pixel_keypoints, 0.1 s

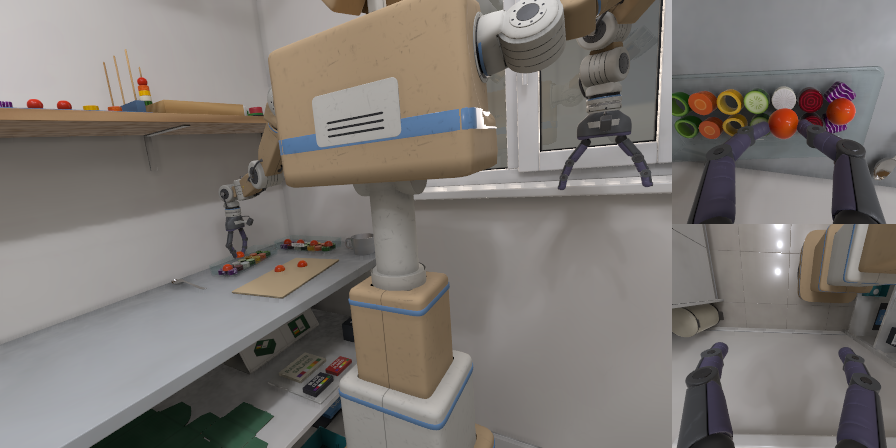R 578 -91 772, 11 98 18, -81 -1 59, 126, tips 0 -74 146, 0 74 147. L -381 112 1392, 8 98 19, -38 21 -90, 30, tips 0 23 146, 0 -24 147. Base. Camera 381, -12 -98 -18

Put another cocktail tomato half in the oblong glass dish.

R764352500807433500723439500 L399504502400551507405546498t500496499i500505499 B500500500
